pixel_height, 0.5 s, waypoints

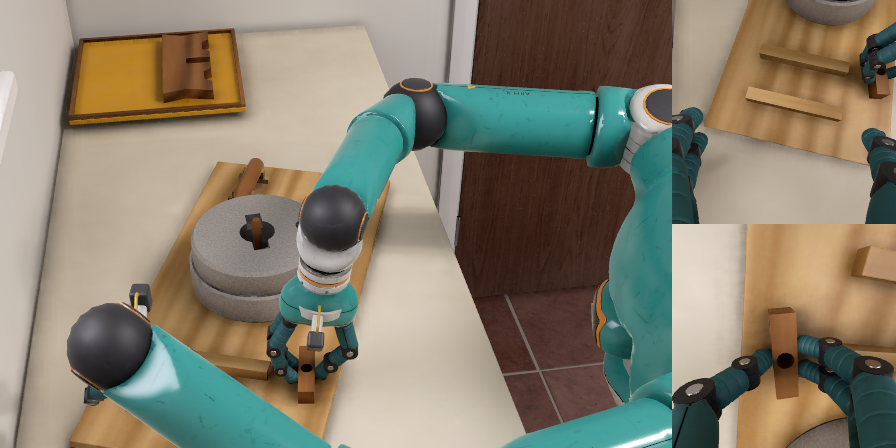R -36 843 814, -14 99 1, -99 -14 0, 18, tips 0 -17 146, 12 17 147, -12 18 146. L -190 753 698, 0 82 57, 100 1 -1, 126, tips 0 75 145, 12 -75 147, -12 -74 147. Base. Camera 878, 0 61 79, 100 0 0

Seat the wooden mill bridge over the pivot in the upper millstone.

R306359048500500500483t500511496i500490497m500491497 L159386124501501500500t500500500i500500500m500500500 B500500500
